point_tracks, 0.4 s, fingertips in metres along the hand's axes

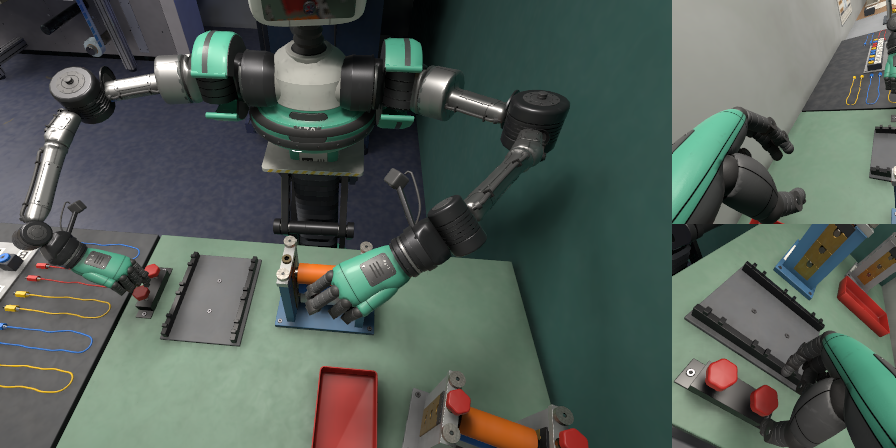R -492 141 832, -2 62 78, 100 8 -3, 33, tips 15 13 124, 15 80 126, 6 44 74, -10 41 66, -21 39 60. L -10 113 544, -41 51 76, 78 -23 58, 38, tips 15 -20 125, 24 -73 125, 6 -74 125, -10 -40 66, -22 -39 60. Base. Camera 849, 1 -62 -78
0: (106.3, 253.9, 0.738)
1: (120.3, 280.4, 0.833)
2: (141.9, 282.2, 0.831)
3 thumb: (0.015, 0.013, 0.124)
4 index: (0.015, 0.080, 0.126)
5 middle: (0.006, 0.044, 0.074)
6 ring: (-0.010, 0.041, 0.066)
7 little: (-0.021, 0.039, 0.060)
10: (364.9, 262.4, 0.453)
11: (342.5, 288.2, 0.561)
12: (313.3, 301.2, 0.527)
13 thumb: (0.015, -0.020, 0.125)
14 index: (0.024, -0.073, 0.125)
15 middle: (0.006, -0.074, 0.125)
16 ring: (-0.010, -0.040, 0.066)
17 little: (-0.022, -0.039, 0.060)
base: (0.000, 0.000, 0.000)

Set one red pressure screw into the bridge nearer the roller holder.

0: (114.3, 263.0, 0.762)
1: (128.1, 287.8, 0.857)
2: (147.0, 289.4, 0.855)
3 thumb: (0.015, 0.018, 0.124)
4 index: (0.015, 0.076, 0.126)
5 middle: (0.006, 0.044, 0.075)
7 little: (-0.021, 0.039, 0.059)
10: (365.0, 262.7, 0.453)
11: (342.6, 288.4, 0.561)
12: (313.3, 301.4, 0.527)
13 thumb: (0.016, -0.020, 0.124)
15 middle: (0.006, -0.073, 0.125)
17 little: (-0.021, -0.039, 0.060)
